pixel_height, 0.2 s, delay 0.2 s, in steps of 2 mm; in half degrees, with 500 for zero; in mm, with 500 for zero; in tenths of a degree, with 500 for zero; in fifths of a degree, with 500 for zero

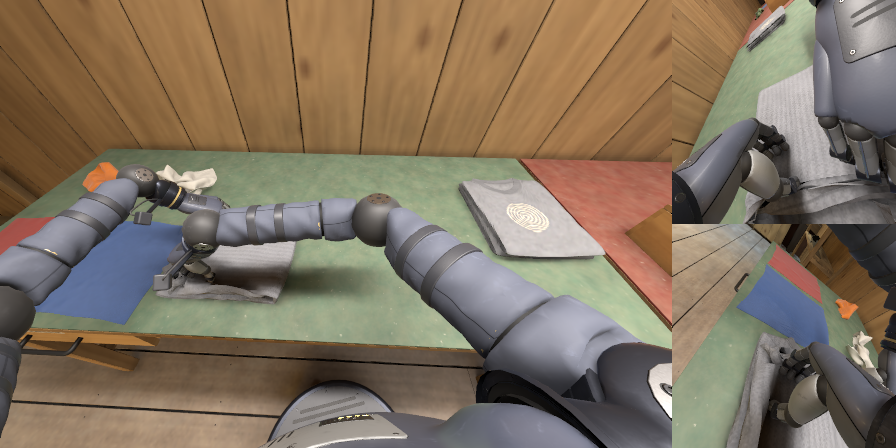R -338 504 280, 0 100 0, -96 0 30, 40, tips 15 19 124, 21 74 125, 4 74 125, -13 75 122, -28 77 109. L -338 505 422, 0 100 0, -96 0 -27, 40, tips 15 -20 125, 21 -74 125, 4 -75 125, -12 -75 122, -28 -77 109. Base. Head -12 48. Camera 1337, 0 74 67, 100 0 0

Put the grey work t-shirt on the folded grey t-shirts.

R193268434500500500501t500500501i500500500m500501499r500500500l500500500 L213223434500500500501t500501499i500500500m500500500r499501500l500500500 B500500500
